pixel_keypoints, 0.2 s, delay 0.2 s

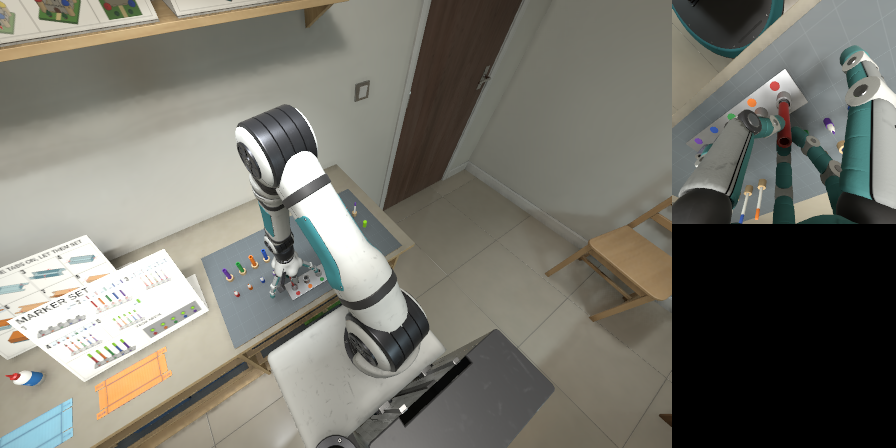R -168 197 949, 0 60 80, -55 -67 50, 10, tips 0 -12 146, 90 -29 145, 8 11 146, -8 11 146, -89 -29 145. Base. Camera 1000, 0 -60 -80

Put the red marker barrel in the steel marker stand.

R451558521457583522455578516t500517489i500500500m490486490r510486490l499500500 B500500500
